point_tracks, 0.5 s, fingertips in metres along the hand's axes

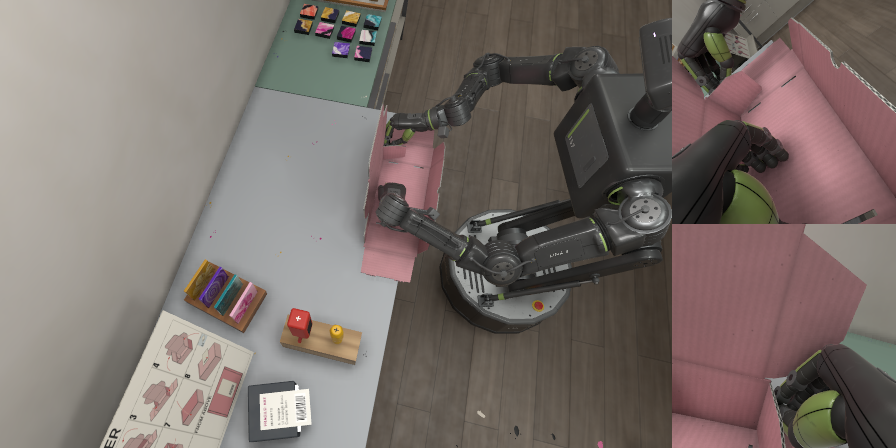R 157 -234 1351, -44 61 66, -87 -48 -12, 0, tips 15 47 121, 23 52 126, 4 49 125, -13 51 122, -28 53 109. L 169 -43 1299, 1 42 91, -16 89 -42, 67, tips 16 -4 124, 21 -86 125, 4 -87 125, -12 -89 121, -28 -91 109. Base. Camera 2025, -1 -43 -90
0: (409.0, 114.7, 1.271)
1: (390.1, 147.1, 1.352)
2: (384.4, 143.7, 1.349)
3 thumb: (0.015, 0.047, 0.121)
4 index: (0.023, 0.052, 0.126)
5 middle: (0.004, 0.049, 0.125)
6 ring: (-0.013, 0.051, 0.122)
7 little: (-0.028, 0.053, 0.109)
10: (398.4, 187.7, 1.190)
11: (391.7, 221.6, 1.281)
12: (395.0, 195.1, 1.317)
13 thumb: (0.016, -0.004, 0.124)
14 index: (0.021, -0.086, 0.125)
15 middle: (0.004, -0.087, 0.125)
16 ring: (-0.012, -0.089, 0.121)
17 little: (-0.028, -0.091, 0.109)
base: (0.000, 0.000, 0.000)

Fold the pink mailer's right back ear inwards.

0: (412.7, 115.2, 1.262)
1: (397.1, 148.3, 1.348)
2: (389.5, 144.5, 1.345)
3 thumb: (0.015, 0.033, 0.124)
4 index: (0.022, 0.061, 0.126)
5 middle: (0.004, 0.057, 0.126)
6 ring: (-0.013, 0.059, 0.122)
7 little: (-0.028, 0.062, 0.109)
10: (397.9, 190.3, 1.201)
11: (391.6, 224.0, 1.291)
12: (394.9, 197.6, 1.327)
13 thumb: (0.015, -0.007, 0.124)
14 index: (0.021, -0.087, 0.125)
15 middle: (0.004, -0.088, 0.125)
